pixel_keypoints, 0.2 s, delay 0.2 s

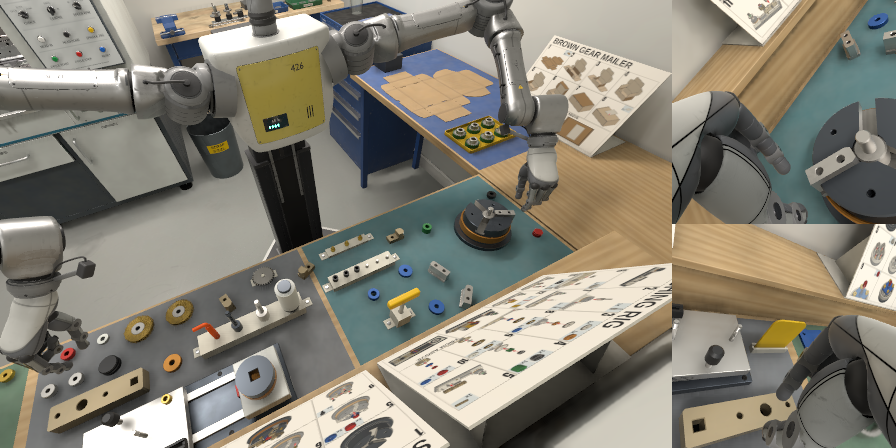R -495 244 575, 7 66 75, -28 73 -62, 10, tips 16 33 135, 17 71 136, 7 47 81, -11 43 71. L 513 -64 842, 6 65 75, 3 -76 65, 17, tips 15 -27 134, 16 -74 136, 7 -47 80, -11 -43 71. Camera 732, -6 -66 -75

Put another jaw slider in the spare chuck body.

R185653500246678503231706497t500500500i500500500m500500500r500500500 L694435450670477460680495452t500500500i500499500m500501500r500500500
